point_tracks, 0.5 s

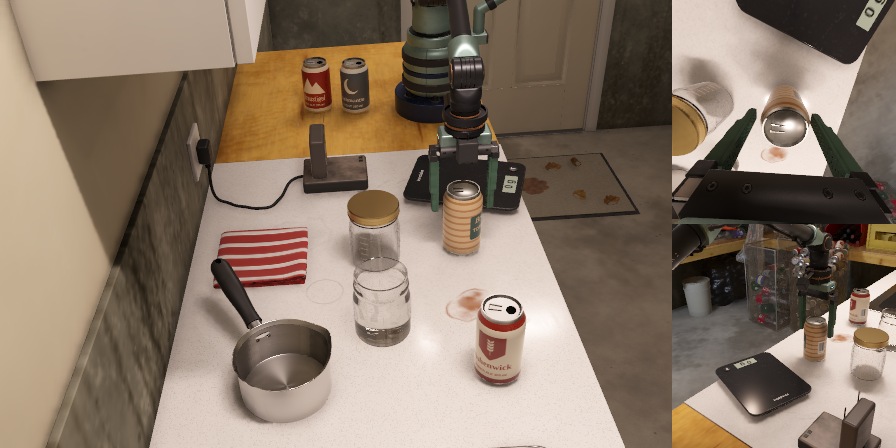R 213 -38 1244, 7 82 57, 100 -7 -2, 80. Camera 1707, -7 -81 -58
0: (463.2, 138.0, 1.175)
1: (431.4, 202.7, 1.245)
2: (490.6, 198.8, 1.242)

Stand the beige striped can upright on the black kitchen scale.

0: (462.6, 146.6, 1.185)
1: (431.3, 210.5, 1.254)
2: (490.1, 206.5, 1.252)
